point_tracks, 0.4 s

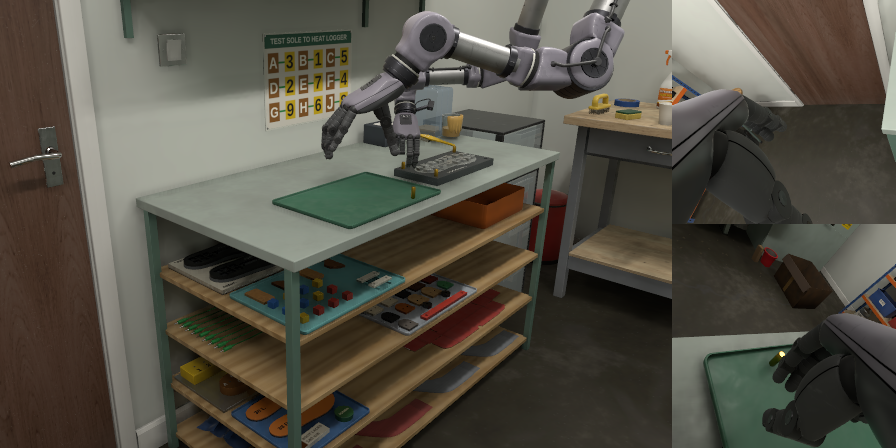R 218 -183 1783, 0 94 33, 1 33 -94, 26, tips 15 26 125, 22 67 125, 5 67 125, -11 40 66, -27 38 59. L 46 -132 1086, -1 94 35, 100 -1 5, 96, tips 15 12 123, 26 -105 124, 5 -106 125, -16 -106 122, -40 -102 103. Base. Camera 1389, 1 -94 -35
0: (411.7, 119.0, 1.743)
1: (408.9, 158.3, 1.805)
2: (410.9, 162.0, 1.762)
3: (0.015, 0.026, 0.125)
4: (0.022, 0.067, 0.125)
5: (0.005, 0.067, 0.125)
6: (-0.011, 0.040, 0.066)
7: (-0.027, 0.038, 0.059)
10: (362.6, 79.8, 1.044)
11: (393.3, 148.5, 1.089)
12: (328.2, 148.7, 1.082)
13: (0.015, 0.012, 0.123)
14: (0.026, -0.105, 0.124)
15: (0.005, -0.106, 0.125)
16: (-0.016, -0.106, 0.122)
17: (-0.040, -0.102, 0.103)
base: (0.000, 0.000, 0.000)

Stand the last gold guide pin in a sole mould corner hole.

0: (415.5, 126.5, 1.671)
1: (411.4, 166.9, 1.734)
2: (415.3, 171.2, 1.691)
4: (0.022, 0.068, 0.125)
7: (-0.027, 0.037, 0.059)
10: (362.5, 79.7, 1.043)
11: (393.3, 148.4, 1.088)
12: (328.2, 148.7, 1.082)
